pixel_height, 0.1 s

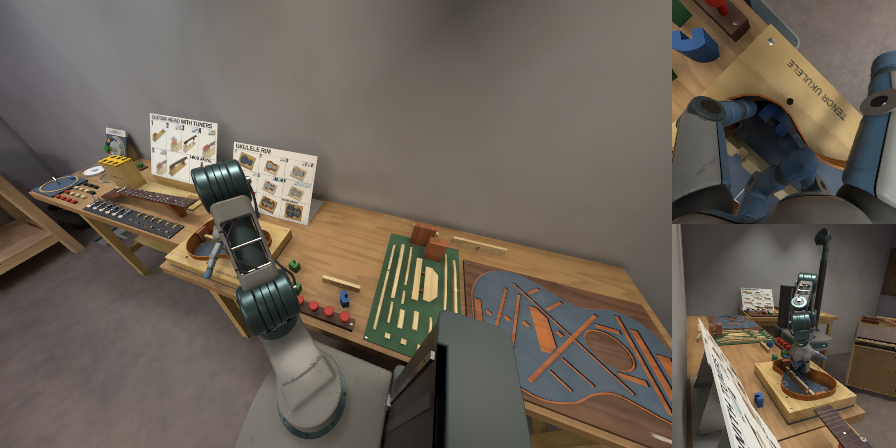R -357 652 511, 8 94 -32, -93 19 33, 44, tips 0 -59 156, 126 0 136, 0 4 153, 23 0 98. Base. Head -69 43. Camera 694, 0 68 73, 100 0 0

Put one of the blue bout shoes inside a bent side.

R237254055500500500501t500500501i500500500m500501501r500500500 B500500500 E500500
